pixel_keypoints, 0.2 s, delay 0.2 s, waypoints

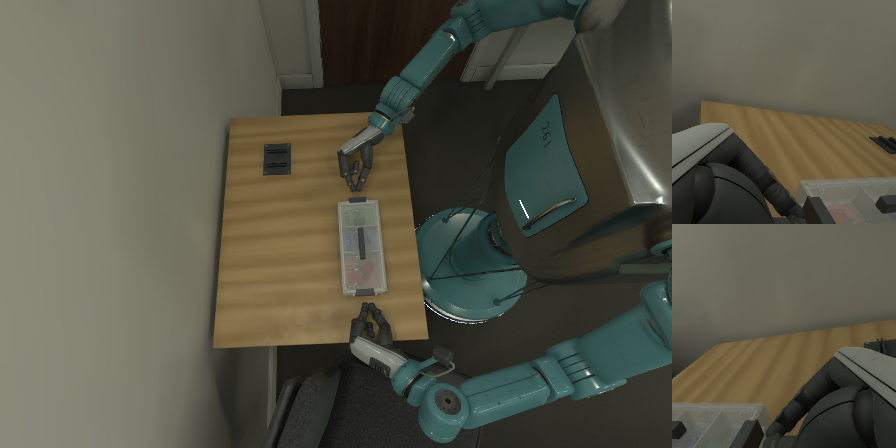R 47 -88 762, 4 97 23, -100 4 0, 0, tips 14 42 123, 17 53 125, 7 44 67. L 62 173 668, -2 -63 78, 100 -4 0, 0, tips 14 -37 124, 17 -48 125, 6 -44 64. Base. Camera 737, -1 -33 -94

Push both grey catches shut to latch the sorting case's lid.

R517326466529409466508411466t501474501i499524500m499499507 L561719425564628436536629436t501523500i498469502m500499509 B500500500
